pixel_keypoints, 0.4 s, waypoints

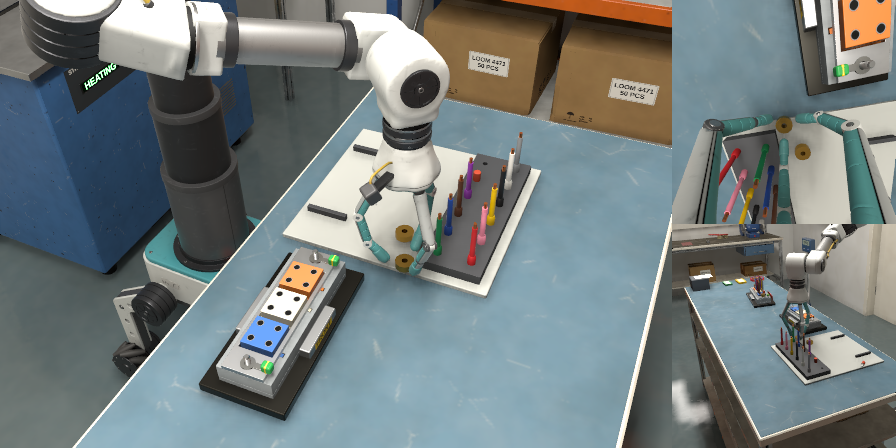R 97 45 1019, 5 74 67, -41 -60 69, 40, tips 0 -26 200, 23 13 199, -23 13 199. Base. Camera 754, -5 -74 -67

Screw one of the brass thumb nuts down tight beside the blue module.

R569454506575566511561537500t500510500i493497500m507496500 B500500500
